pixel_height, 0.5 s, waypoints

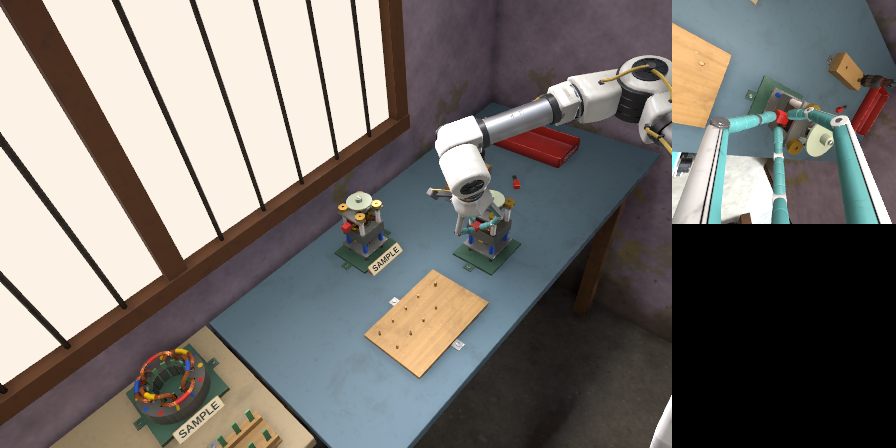R 218 852 862, 21 89 42, 70 -43 57, 22, tips 0 -21 201, 17 2 200, -15 -3 198. Base. Camera 1004, -10 68 73, 99 15 0

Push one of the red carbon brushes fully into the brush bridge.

R476219169500500500509t500499499i503507500m496512502 B500500500
